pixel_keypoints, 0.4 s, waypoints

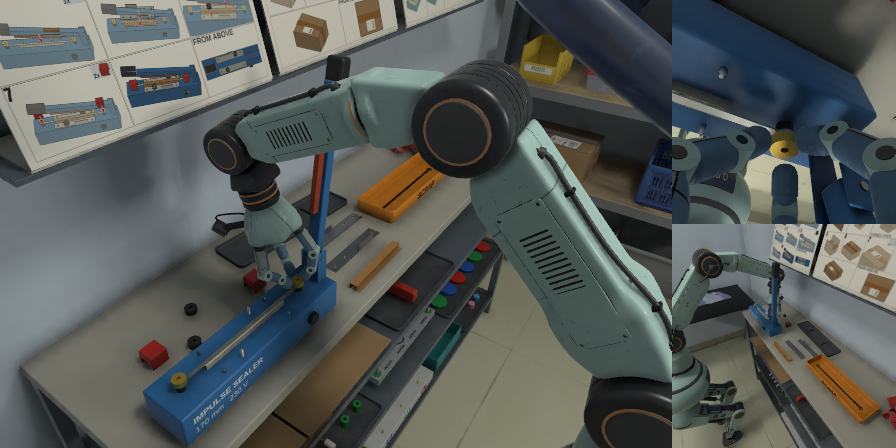R -72 86 851, 28 81 51, 60 -56 57, 20, tips 0 -18 145, 16 8 145, -15 10 145. Base. Camera 1489, 1 -82 -57

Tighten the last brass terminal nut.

R436505466458592487456561500t500498501i503502501m498501501 B500500500
